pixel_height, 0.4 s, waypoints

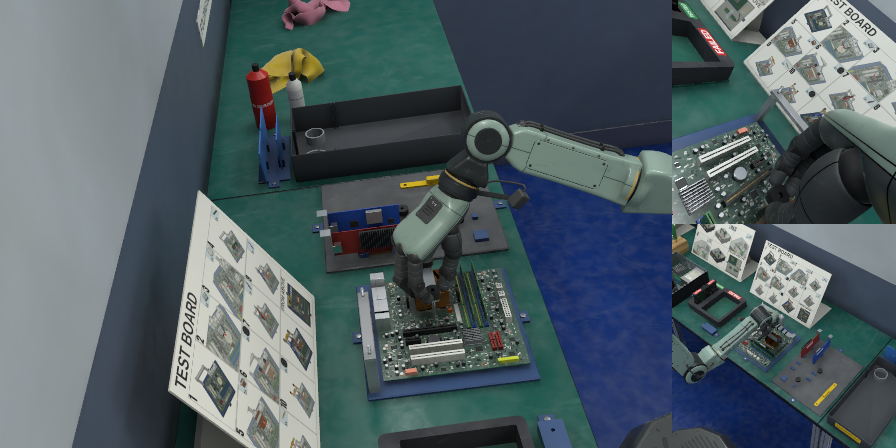R 43 910 995, 0 100 0, -89 0 -46, 16, tips 19 37 148, 30 72 150, 8 72 150, -13 48 77. Base. Camera 991, -8 61 79, 99 12 0

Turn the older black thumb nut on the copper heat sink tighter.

R431286081500549500485t503530488i498485495m499485492r500500495 B500500500
